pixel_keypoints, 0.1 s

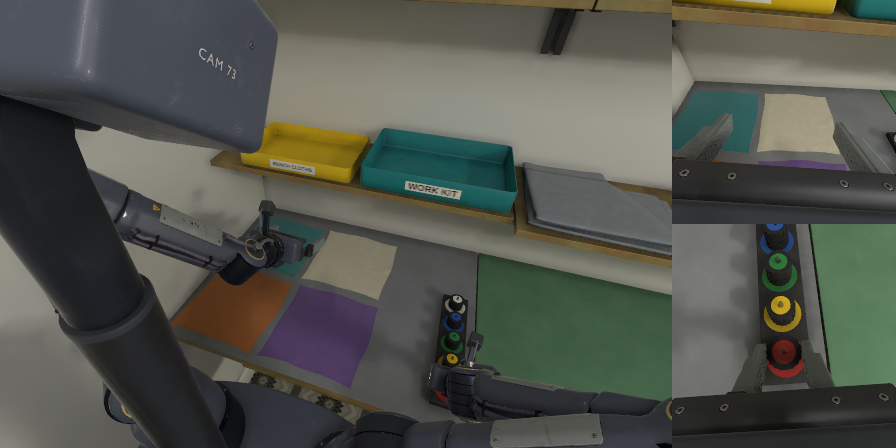R 257 342 770, 18 31 93, 94 21 -25, 37. L -92 28 827, 34 -17 92, 92 24 -30, 110. Base. Camera 819, 1 -78 -62

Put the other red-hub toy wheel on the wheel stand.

R622742505604726503625736506 L435534500485527500437506500 B500500500
